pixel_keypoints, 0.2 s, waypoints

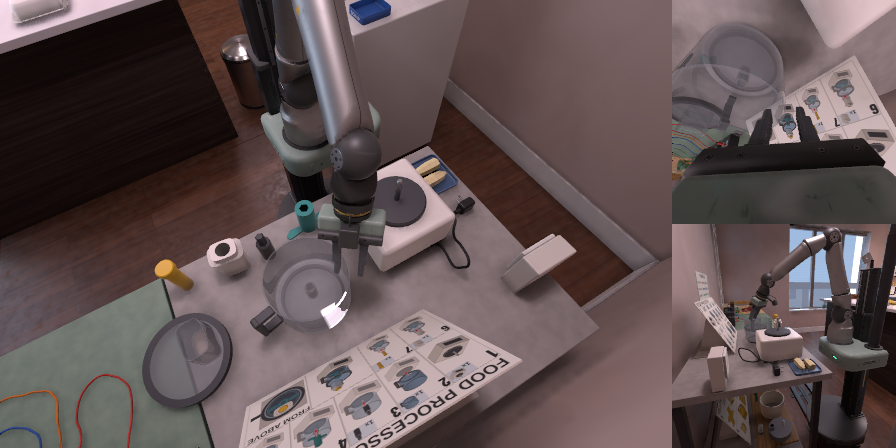R 25 80 617, -2 83 55, 99 11 -13, 34. Base. Camera 747, -6 -48 -87

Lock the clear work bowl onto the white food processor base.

R515505532498578529525584529
